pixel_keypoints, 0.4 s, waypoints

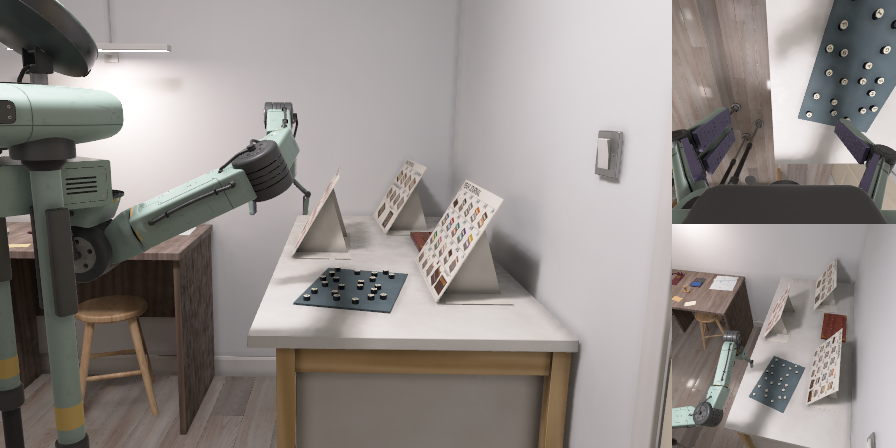R -144 -25 1478, -1 98 19, 100 2 -2, 120. Base. Camera 462, 1 -98 -19

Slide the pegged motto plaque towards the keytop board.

R442404498416474498470475498
